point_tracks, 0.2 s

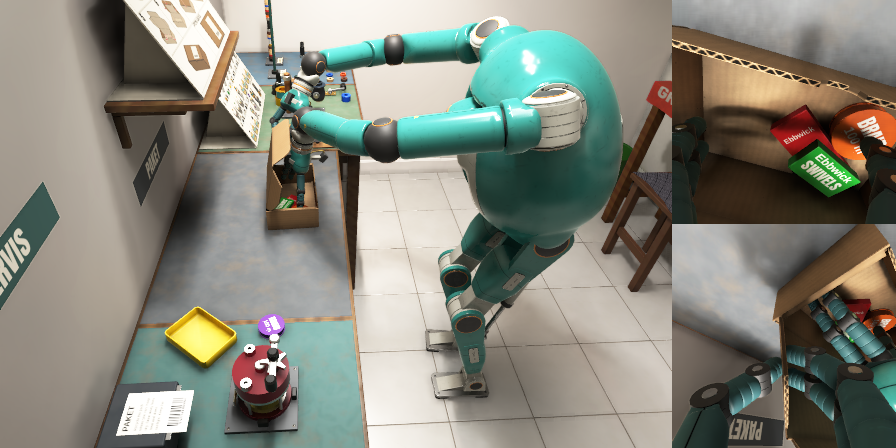R -169 -252 1388, -45 88 16, 79 47 -39, 0, tips 0 -8 144, 12 7 146, -12 6 146. L -125 -97 1378, -20 74 64, 30 67 -68, 126, tips 0 77 144, 12 -75 146, -12 -76 146. Base. Camera 838, 0 -77 -63
0: (295.4, 100.1, 1.370)
1: (275.2, 136.2, 1.392)
2: (280.3, 138.9, 1.384)
3: (0.000, -0.008, 0.144)
4: (0.012, 0.007, 0.146)
5: (-0.012, 0.006, 0.146)
10: (298.7, 156.0, 1.301)
11: (298.6, 206.1, 1.328)
12: (286.7, 175.0, 1.427)
13: (0.000, 0.077, 0.144)
14: (0.012, -0.075, 0.146)
15: (-0.012, -0.076, 0.146)
base: (0.000, 0.000, 0.000)

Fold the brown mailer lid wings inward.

0: (295.4, 100.1, 1.370)
1: (275.2, 136.1, 1.392)
2: (280.3, 138.9, 1.384)
3: (0.000, 0.011, 0.135)
4: (0.012, -0.007, 0.139)
5: (-0.012, -0.008, 0.139)
10: (299.5, 154.9, 1.298)
11: (298.7, 205.2, 1.325)
12: (287.0, 173.9, 1.424)
13: (0.000, 0.071, 0.145)
14: (0.012, -0.072, 0.146)
15: (-0.012, -0.071, 0.146)
